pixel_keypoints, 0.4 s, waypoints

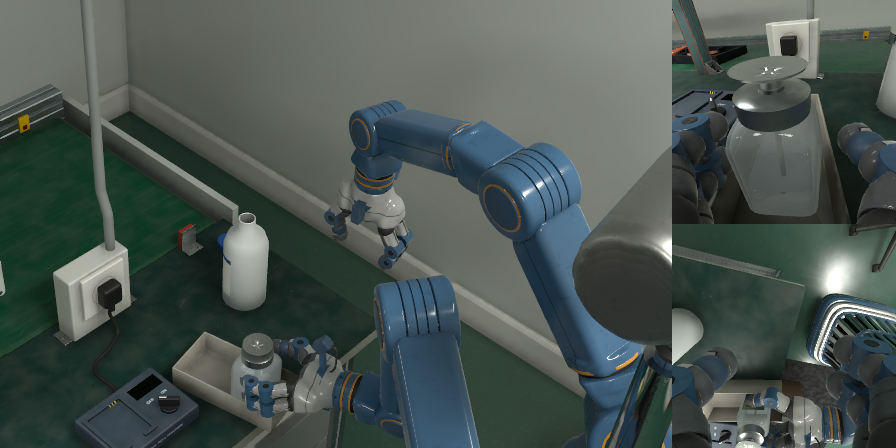R 47 26 1685, -8 75 65, 86 39 -34, 66, tips 0 -45 115, 15 44 117, -16 44 117. L -102 221 1627, -92 -21 33, 39 -55 74, 76, tips 0 50 116, 15 -48 117, -15 -48 117. Camera 1303, 8 -76 -65

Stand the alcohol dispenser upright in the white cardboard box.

R536434500504506500553540499t500499500i500500500m500500500 L527748488467685490440750487t500499501i500499500m500500500
